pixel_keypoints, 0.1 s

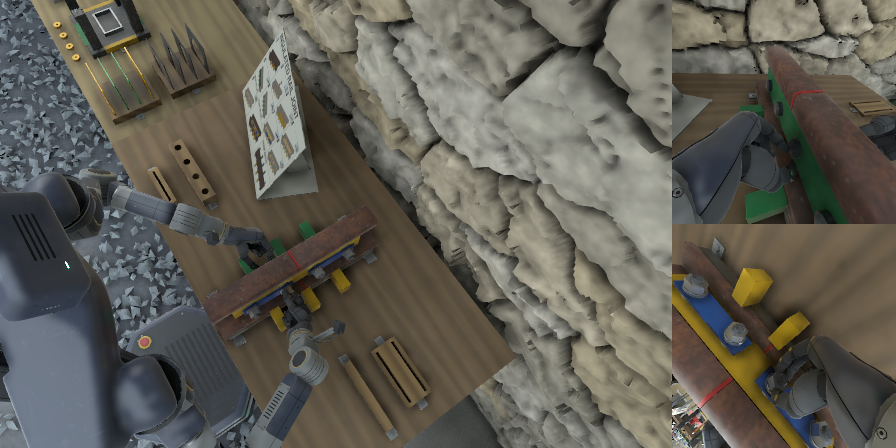R -125 190 1222, -53 -75 41, 28 30 91, 20, tips 15 29 123, 24 65 125, 6 63 125, -10 40 64, -21 39 57. L -197 109 1248, 35 83 44, -83 49 -27, 9, tips 15 -30 124, 16 -65 125, 6 -43 74, -10 -40 66, -21 -39 60. Base. Camera 1286, 7 -40 -91

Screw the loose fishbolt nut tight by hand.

R476662499451603506454607494t505539481i496477491m500480490r500500497l500500499 L408505499423562500431556498t500500500i500500501m500500500l500501499 B500500500
